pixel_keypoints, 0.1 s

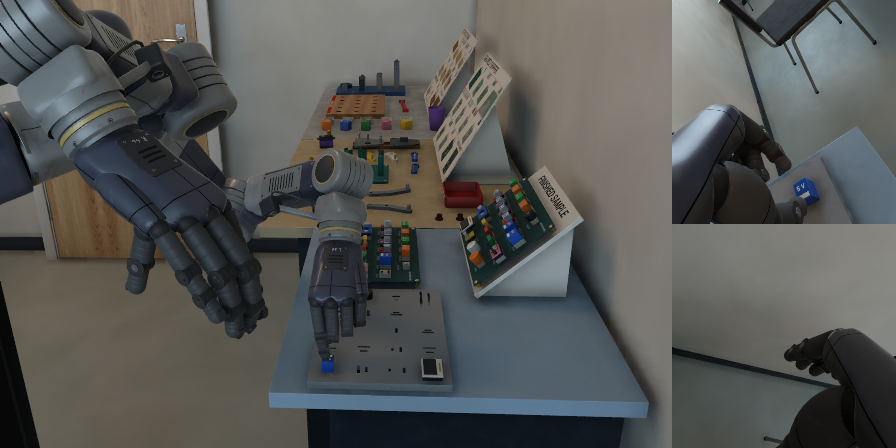R -117 57 547, 2 93 38, 90 15 -42, 96, tips 15 -12 123, 21 106 124, 4 106 125, -13 107 122, -28 104 102. L -13 163 926, 1 94 33, 9 -33 94, 15, tips 15 -26 124, 15 -67 126, 6 -44 74, -10 -40 66, -21 -39 60. Base. Camera 1355, -3 -93 -38

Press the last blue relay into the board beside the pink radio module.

R340391500 L488554501t500500500i500500500m500500499r500500500l500500500 B500500500
